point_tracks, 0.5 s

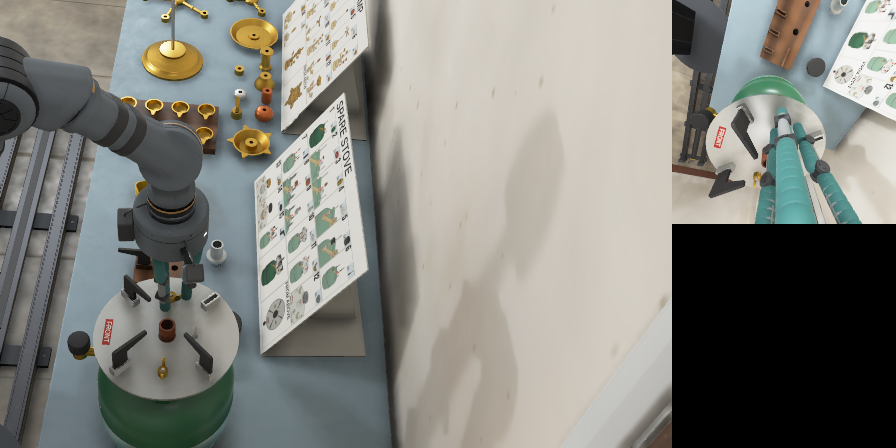R -245 102 1343, -14 64 76, 37 -68 63, 27. Camera 1391, 15 -64 -76
0: (170.7, 241.7, 1.252)
1: (163.3, 303.0, 1.328)
2: (178.5, 280.1, 1.358)

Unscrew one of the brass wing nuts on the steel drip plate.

0: (170.8, 233.0, 1.236)
1: (157.8, 291.9, 1.315)
2: (183.5, 275.9, 1.339)
